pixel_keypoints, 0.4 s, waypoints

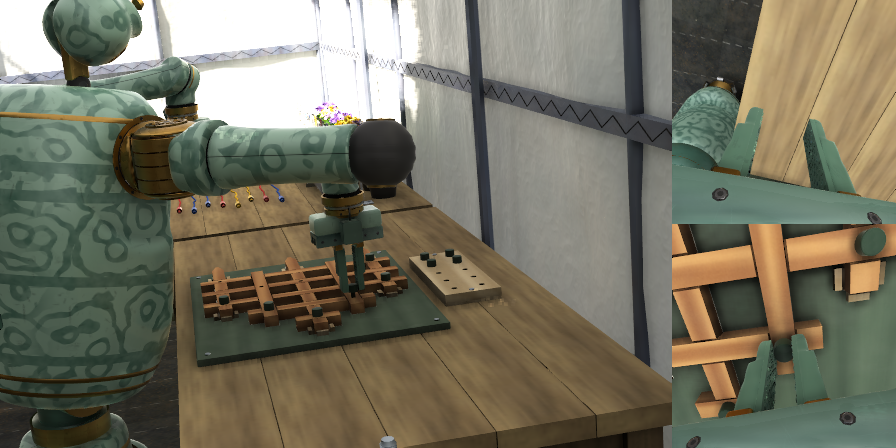R 26 97 1673, 11 97 23, 96 -16 22, 15. L -307 -99 2154, 10 97 23, 97 -15 20, 37. Base. Camera 515, -10 -97 -23

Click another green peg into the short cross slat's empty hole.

R509493501510599502522597500 L348345500368426500342431500 B500500500
